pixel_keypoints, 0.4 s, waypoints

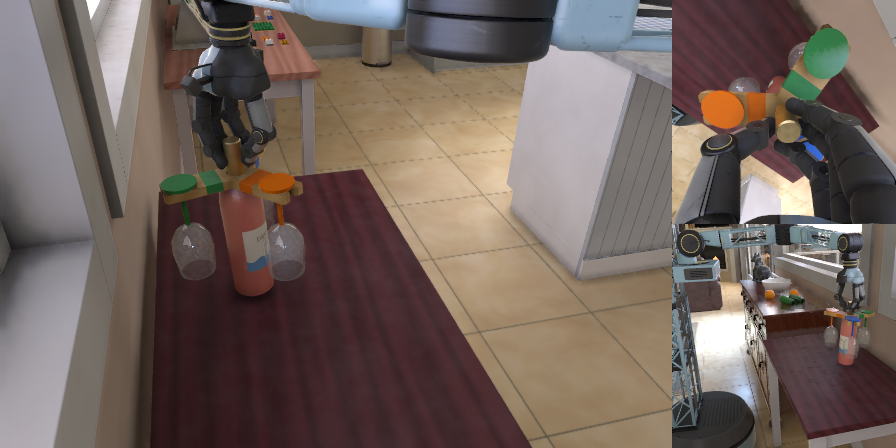R -159 -120 945, -3 83 55, -83 -33 46, 18, tips 0 -19 175, 30 10 178, 0 22 178, -30 -3 172. Camera 695, 0 -84 -54

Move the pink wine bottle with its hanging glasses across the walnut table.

R397277496408387499397381493t500523489i500485493m500480492r500500500
